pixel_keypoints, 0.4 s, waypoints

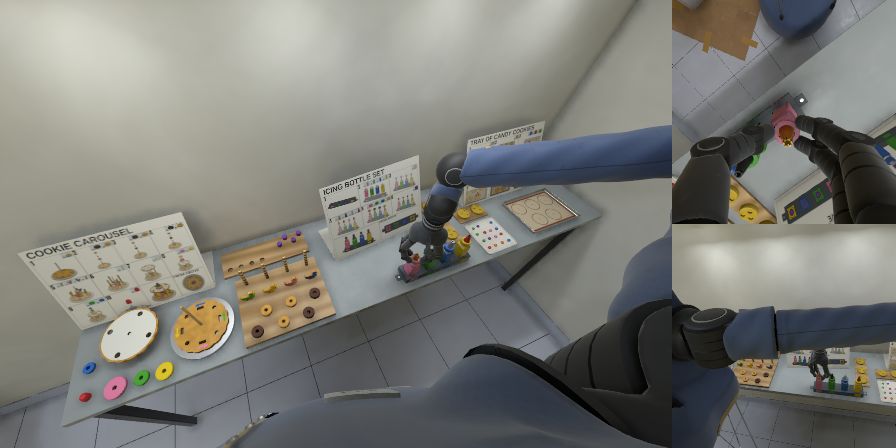R 278 114 898, -1 64 77, -95 -25 20, 24, tips 0 -23 176, 15 23 178, -15 24 179. Base. Head -15 50. Camera 884, 0 -64 -77

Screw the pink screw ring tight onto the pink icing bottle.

R588517500582553495577542504t500511496i500491497m500488496 B500500500 E501500
